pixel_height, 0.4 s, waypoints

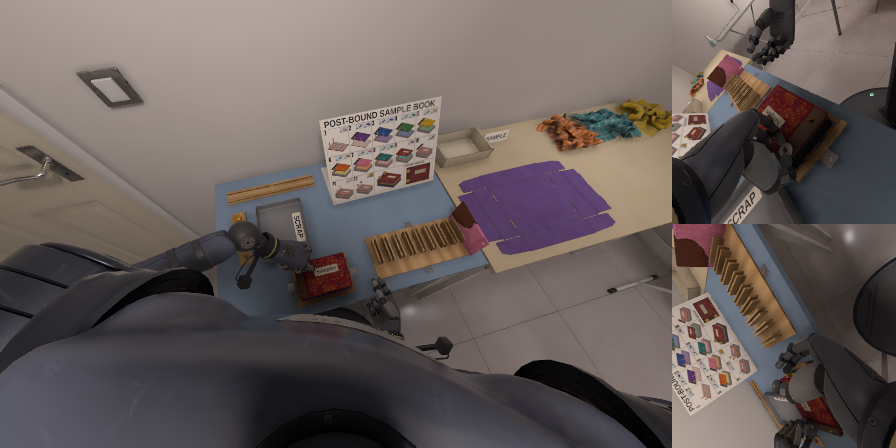R 110 610 130, -37 -3 93, 38 91 17, 16, tips 15 32 125, 24 62 125, 7 63 126, -9 40 66, -21 39 59. L -114 678 189, 0 100 -1, -100 0 8, 7, tips 18 -30 107, 18 -62 108, 7 -43 66, -9 -41 59, -20 -39 54. Base. Head 13 63. Camera 735, 0 89 45, 100 0 0

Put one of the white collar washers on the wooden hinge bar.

R376283125500500500499t500500500i500500500m500500500r500500500l500500500 L298268057500500500506t500505501i500495500m500500500r500500500l501500501 B500500500
